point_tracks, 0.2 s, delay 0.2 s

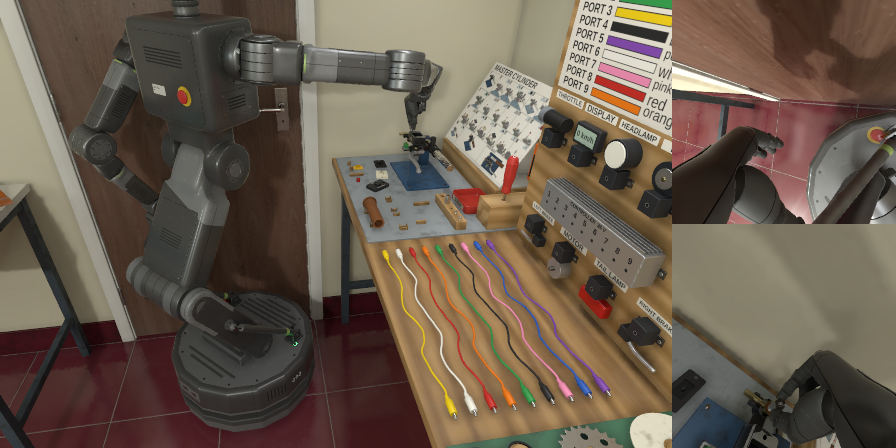R 261 -341 1499, 9 83 56, -16 -54 83, 2, tips 15 34 124, 16 57 126, 6 45 63, -10 43 56, -22 42 50. L -600 129 1579, 38 92 10, 71 -22 -67, 96, tips 15 12 123, 21 -106 124, 4 -106 125, -13 -107 122, -28 -104 102. Base. Camera 1484, 0 -84 -54
0: (411.3, 88.4, 1.432)
1: (412.1, 124.5, 1.490)
2: (410.1, 122.2, 1.508)
3: (0.015, 0.034, 0.124)
4: (0.016, 0.057, 0.126)
5: (0.006, 0.045, 0.063)
6: (-0.010, 0.043, 0.056)
7: (-0.022, 0.042, 0.050)
10: (154.8, 228.3, 1.567)
11: (176.3, 256.1, 1.540)
12: (161.8, 261.5, 1.618)
13: (0.015, 0.012, 0.123)
14: (0.021, -0.106, 0.124)
15: (0.004, -0.106, 0.125)
16: (-0.013, -0.107, 0.122)
17: (-0.028, -0.104, 0.102)
base: (0.000, 0.000, 0.000)

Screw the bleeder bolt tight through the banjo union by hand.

0: (410.8, 90.3, 1.436)
1: (411.6, 126.1, 1.494)
2: (409.8, 124.0, 1.511)
3: (0.019, 0.050, 0.119)
4: (0.019, 0.040, 0.119)
6: (-0.011, 0.043, 0.055)
7: (-0.021, 0.041, 0.051)
10: (154.7, 228.4, 1.567)
11: (176.2, 256.1, 1.540)
12: (161.7, 261.5, 1.618)
